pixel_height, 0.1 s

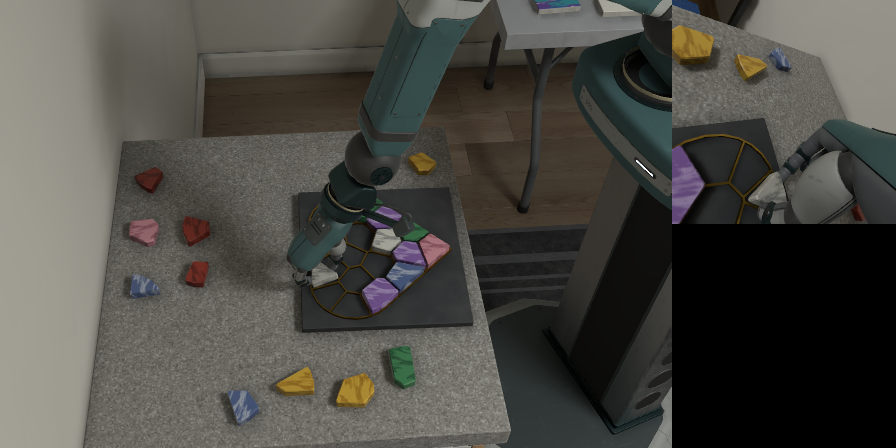R -22 1026 757, 6 97 23, -83 18 -53, 16, tips 15 25 124, 15 67 125, 6 45 62. Base. Camera 1063, 0 77 64, 100 0 0

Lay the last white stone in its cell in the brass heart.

R318272035499499502485t501511498i501490498m500500500 B500500500
